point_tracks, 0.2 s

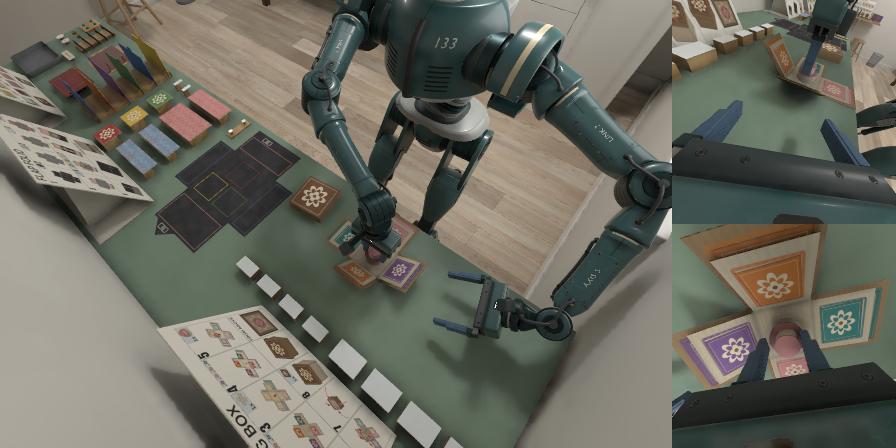R 101 72 850, 9 49 87, -77 -52 38, 44. L 256 171 769, -81 -11 58, 42 -80 43, 110. Base. Camera 1643, -8 -49 -87
0: (375.1, 228.5, 0.746)
1: (384.6, 258.0, 0.838)
2: (364.3, 244.2, 0.862)
10: (502.7, 310.6, 0.700)
11: (453.1, 272.5, 0.797)
12: (437.7, 323.0, 0.742)
base: (0.000, 0.000, 0.000)

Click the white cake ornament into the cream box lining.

0: (374.2, 227.5, 0.752)
1: (383.7, 257.0, 0.844)
2: (363.7, 243.2, 0.868)
